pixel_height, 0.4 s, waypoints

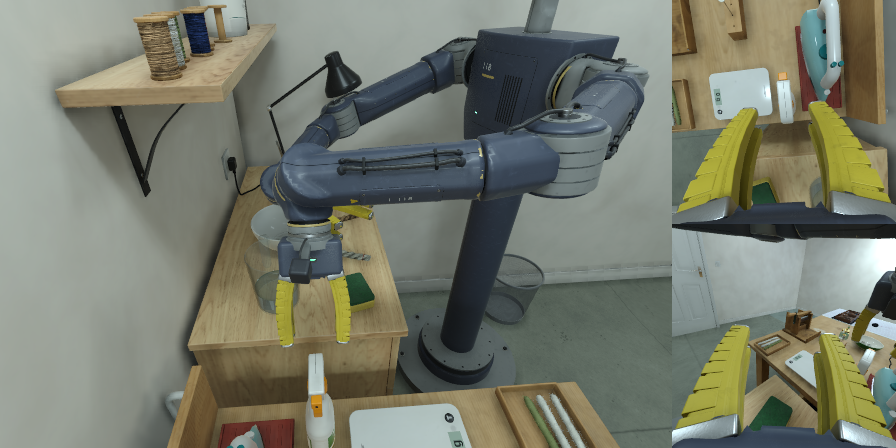R 33 397 595, 75 1 -67, -67 0 -75, 83. L -40 442 345, 3 91 -42, -100 0 -6, 62. Camera 625, -1 56 83, 100 2 0

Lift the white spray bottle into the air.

R355220228500500500499 L314337180500500500499
